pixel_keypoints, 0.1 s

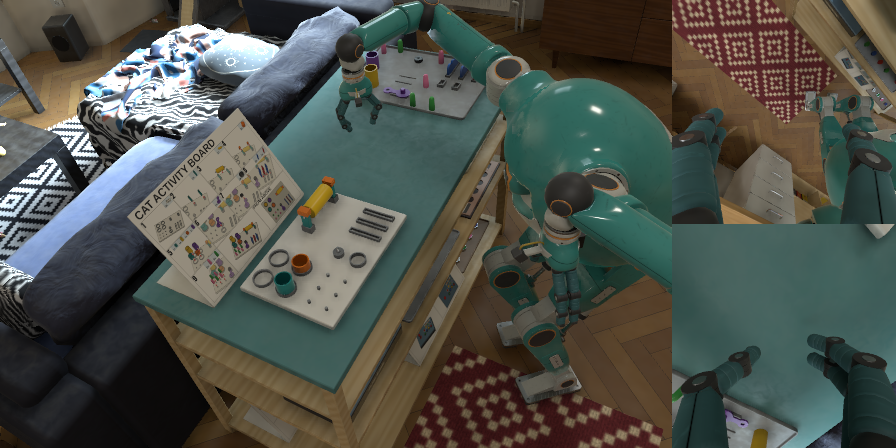R 69 -288 1660, 15 68 72, -98 21 1, 51, tips 0 -35 146, 12 33 146, -12 34 146. L 397 113 1085, 14 68 72, -16 -70 69, 126, tips 0 75 145, 12 -74 147, -12 -74 147. Base. Camera 1923, -14 -68 -72

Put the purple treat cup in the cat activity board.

R518293500536343500509352500t500500500i500500500m500500500 L720527500696547500729639500 B494485510
